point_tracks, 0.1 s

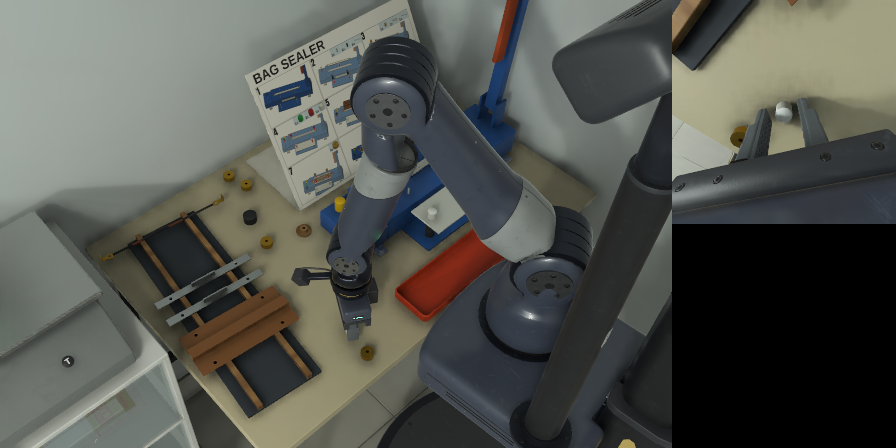R 26 181 1372, 1 65 76, -20 -75 63, 33. Base. Camera 1185, 0 -65 -76
0: (349.9, 284.7, 1.281)
1: (352.4, 335.9, 1.355)
2: (346.1, 311.6, 1.389)
base: (0.000, 0.000, 0.000)

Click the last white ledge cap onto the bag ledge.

0: (350.0, 285.6, 1.282)
1: (352.5, 336.7, 1.357)
2: (346.2, 312.5, 1.391)
